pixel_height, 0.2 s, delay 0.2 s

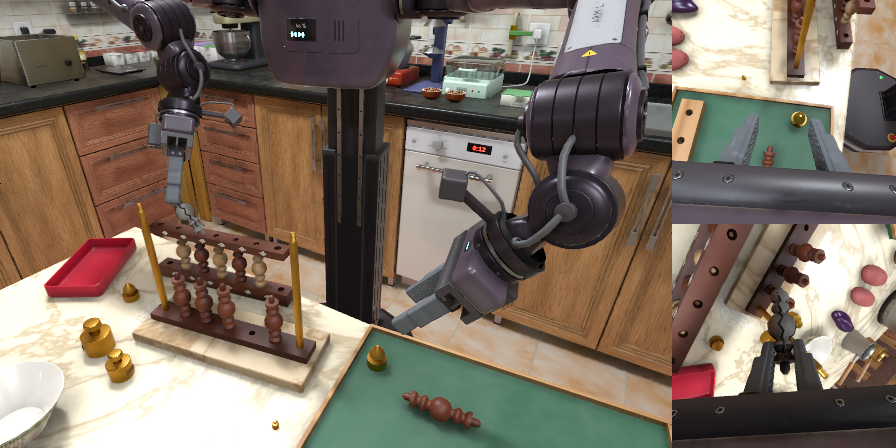R -270 293 625, -7 84 -53, 35 -48 -81, 18. L 87 326 386, -59 76 26, 40 0 92, 50. Base. Camera 512, 0 48 87, 100 1 0

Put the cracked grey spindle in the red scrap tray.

R143190219501524474483 L462340168499503498500 B500500500
